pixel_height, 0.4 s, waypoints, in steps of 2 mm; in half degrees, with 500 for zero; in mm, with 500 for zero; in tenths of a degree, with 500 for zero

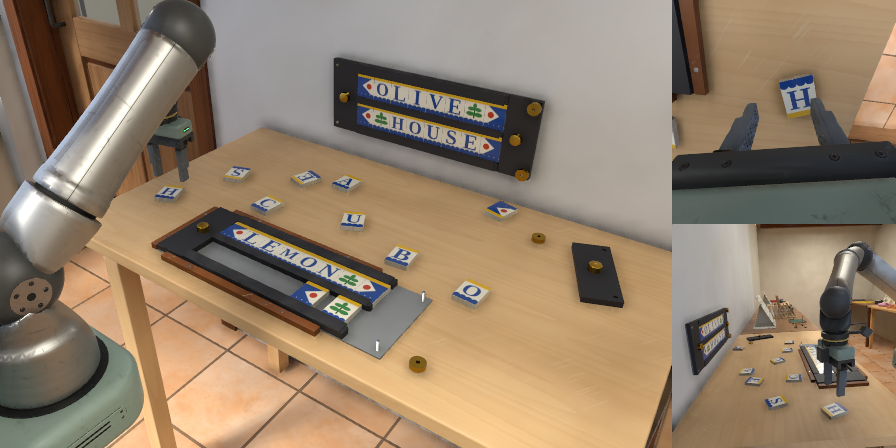R -352 585 1138, 0 100 -1, -92 0 39, 56. Base. Camera 1512, 0 53 85, 100 0 0

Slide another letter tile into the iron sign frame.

R166177452500483500500
